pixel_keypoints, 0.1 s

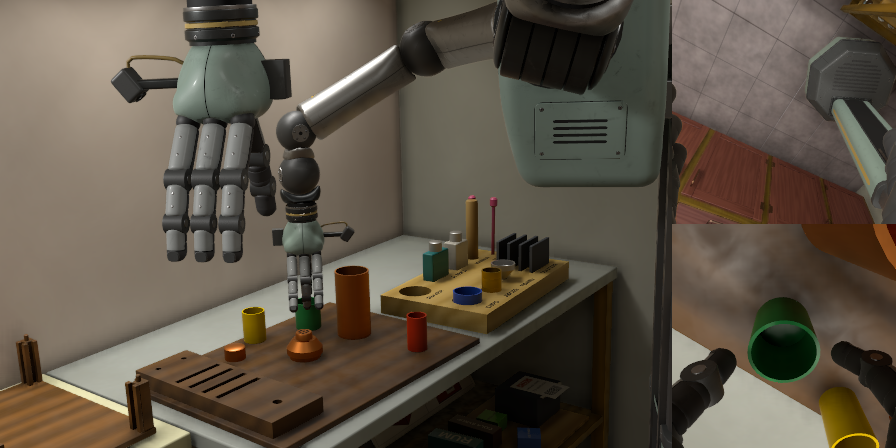R -55 134 1658, 6 98 21, 3 21 -98, 62, tips 0 -41 145, 23 103 129, 0 38 146, -23 98 133. L -84 -5 737, 5 97 24, 24 -24 94, 126, tips 0 76 145, 23 -74 147, 0 -74 147, -23 -74 147. Base. Camera 599, -5 -97 -24

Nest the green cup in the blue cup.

R466518501470599503470620499t500500500i500500500r500504496 L390277500 B500500500
